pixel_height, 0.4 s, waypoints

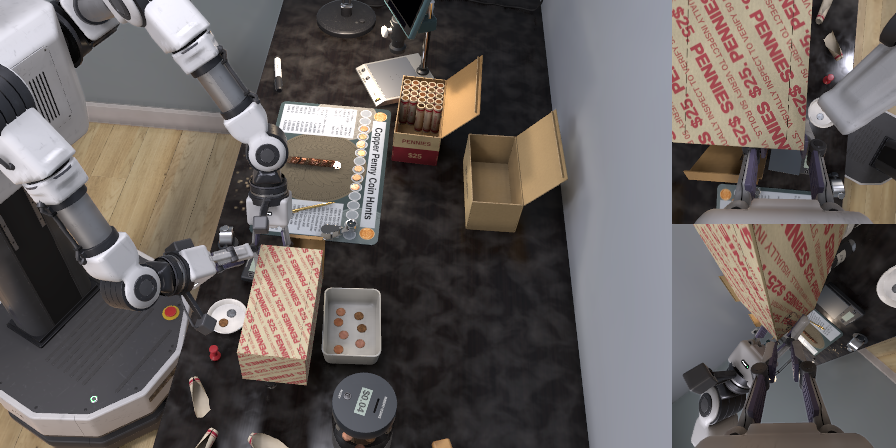R -159 972 727, 63 48 61, -64 76 7, 18. L -108 1031 756, 1 91 -42, -99 5 9, 34. Camera 1204, 1 77 63, 100 -1 0

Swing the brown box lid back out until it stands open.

R241254227500500500500 L271262173499500500491
